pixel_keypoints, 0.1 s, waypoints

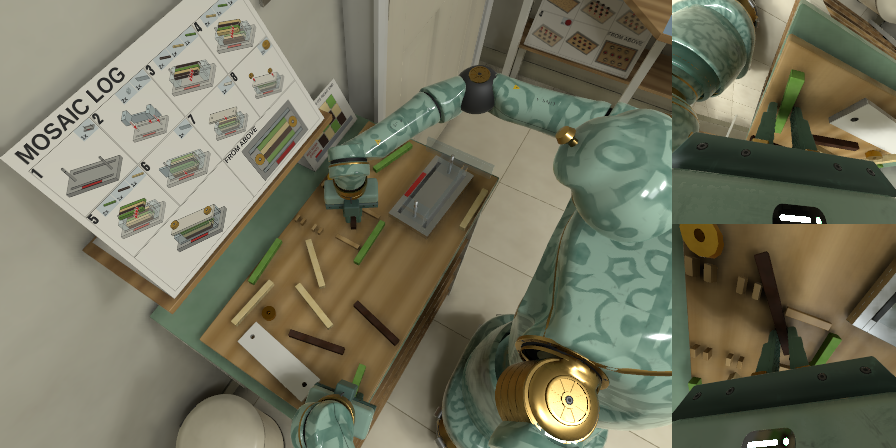R 40 -17 1080, 7 49 87, 100 -4 -6, 12. L 28 324 886, 23 11 97, -92 -29 25, 20. Base. Camera 972, -7 -49 -87

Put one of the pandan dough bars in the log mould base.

R523427462519473466530474466 L500780499504749499524761499 B500500500
